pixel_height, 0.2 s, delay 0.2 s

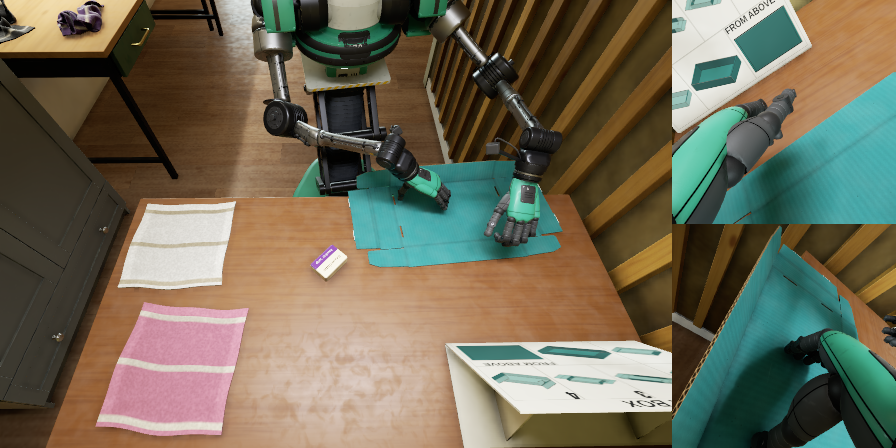R 238 757 579, 3 100 0, 100 -3 -6, 96, tips 18 -8 122, 21 106 124, 3 107 125, -13 107 122, -28 104 102. L 391 705 451, -17 98 1, 4 0 100, 0, tips 64 -96 80, 23 -81 105, 4 -84 111, -13 -78 106, -32 -69 91. Base. Camera 774, 0 84 55, 100 0 0

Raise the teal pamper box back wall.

R426190022499511490500t498497501i500500500m500500500 L487249024500504505500t500500500i500500500m500500500r500500500l500500500 B500500500
